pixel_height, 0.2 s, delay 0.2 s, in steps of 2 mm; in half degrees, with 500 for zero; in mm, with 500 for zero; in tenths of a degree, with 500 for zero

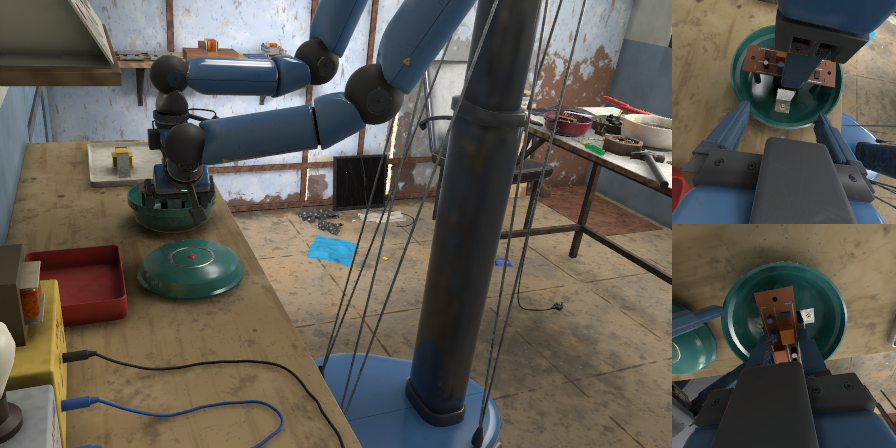R -302 466 1170, 0 100 0, -37 0 93, 41. L -276 475 1095, -25 73 64, 93 0 36, 94. Base. Camera 1350, 3 41 91, 100 -8 0

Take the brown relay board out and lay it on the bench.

R171181443500500500490 L177205433499500499500 B500500500
